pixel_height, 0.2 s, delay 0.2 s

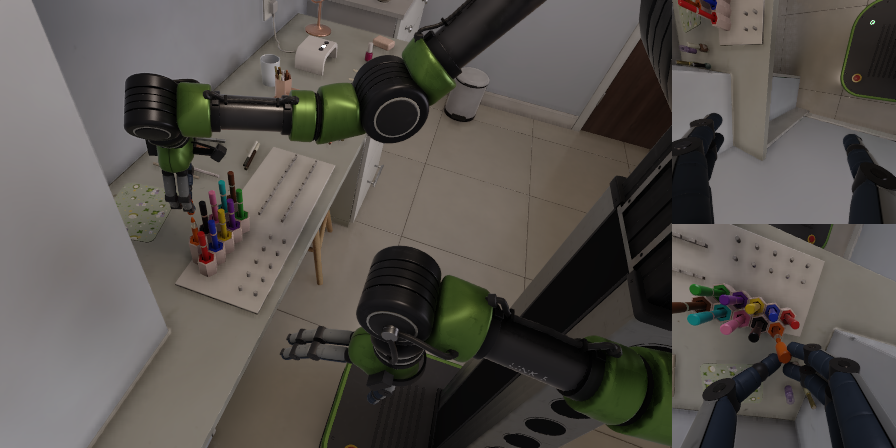R -223 591 556, 1 99 -12, 5 -12 -99, 3, tips 0 -11 145, 12 12 148, -12 5 145. L 60 579 235, -45 88 15, 84 47 -27, 126, tips 0 75 145, 12 -74 147, -12 -74 147. Base. Camera 785, 8 75 66, 99 -11 0

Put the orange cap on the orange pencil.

R184202188500500500497t500505498i500492497m500500500 L334371206 B500500500
